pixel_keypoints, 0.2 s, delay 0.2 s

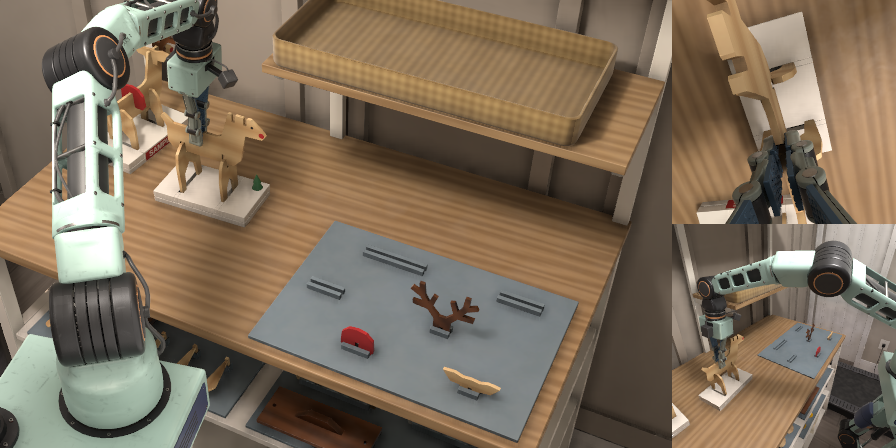R -259 -171 1862, -6 71 70, -40 63 -67, 6. Base. Camera 2085, 0 -75 -67

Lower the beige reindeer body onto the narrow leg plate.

R360285500366359499360367501
